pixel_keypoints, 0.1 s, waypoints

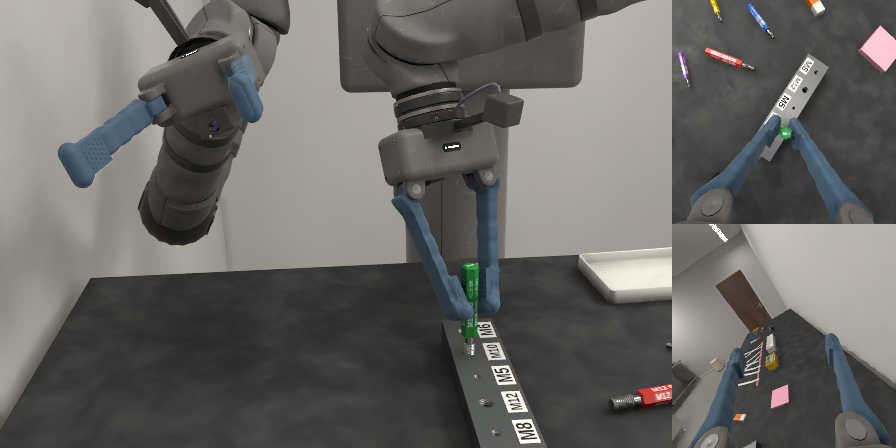R -127 -67 624, -8 42 -91, -92 32 23, 124. L 122 71 781, 20 98 -3, -90 18 -39, 11. Camera 421, -4 -94 -35

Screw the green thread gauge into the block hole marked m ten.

R361293499413309499240411500 L658424493621613516640621486
